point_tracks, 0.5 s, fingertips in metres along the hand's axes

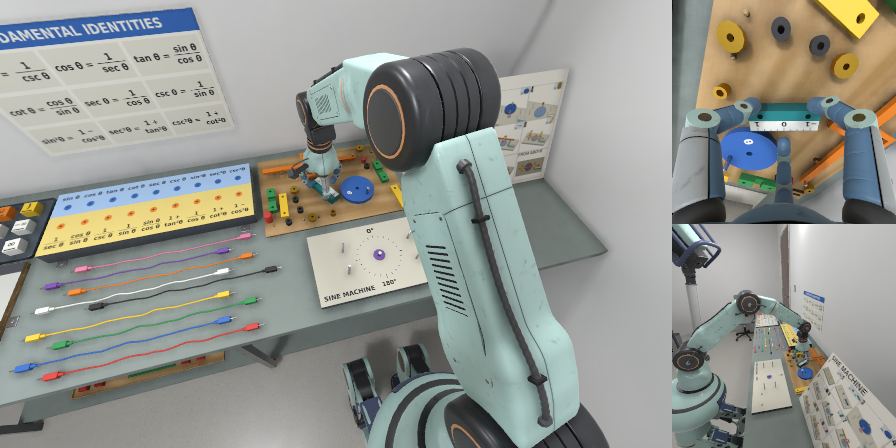R -39 -108 780, 0 54 84, -22 -82 53, 60, tips 0 -38 147, 33 19 147, -33 19 146. Base. Camera 635, 0 -55 -84
0: (319.6, 154.0, 0.679)
1: (324.4, 196.2, 0.759)
2: (318.9, 175.5, 0.801)
3 thumb: (0.000, -0.038, 0.147)
4 index: (0.033, 0.019, 0.147)
5 middle: (-0.033, 0.019, 0.146)
base: (0.000, 0.000, 0.000)

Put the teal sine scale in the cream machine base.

0: (319.8, 157.5, 0.689)
1: (324.0, 196.6, 0.773)
2: (319.7, 180.2, 0.807)
3 thumb: (0.000, -0.029, 0.147)
4 index: (0.024, 0.014, 0.147)
5 middle: (-0.026, 0.015, 0.146)
